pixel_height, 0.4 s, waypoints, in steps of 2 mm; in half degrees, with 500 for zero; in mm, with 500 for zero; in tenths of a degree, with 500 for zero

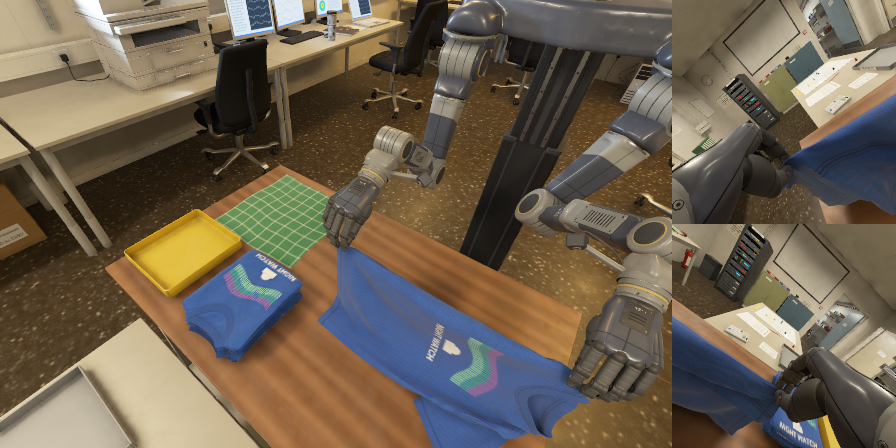R 25 504 487, -23 93 -29, -58 -37 -72, 0, tips 16 43 122, 21 57 125, 4 57 125, -12 53 122, -27 55 109. L 370 504 209, -24 93 -28, 58 37 73, 1, tips 16 -43 121, 21 -60 125, 4 -59 124, -12 -56 122, -28 -57 109. Base. Camera 1514, 1 68 73, 100 -1 0

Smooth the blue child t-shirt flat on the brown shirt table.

R354241491498500502500t501510496i499492497m500495498r500500500l500500500 L573365491497500502499t500492497i500508497m500502499r500500500l500500500 B500500500
